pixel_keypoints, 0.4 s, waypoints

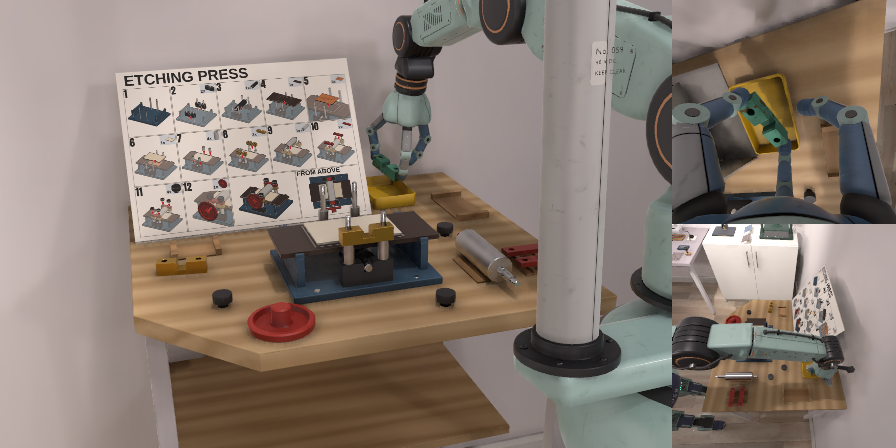R 124 -122 1453, -9 85 52, 87 32 -38, 67, tips 0 -51 146, 22 12 143, -41 25 147. Base. Camera 482, -2 -93 -36

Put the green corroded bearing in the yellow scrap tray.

R570346507546421505578438509t501515498i500500500m513481496 B500500500
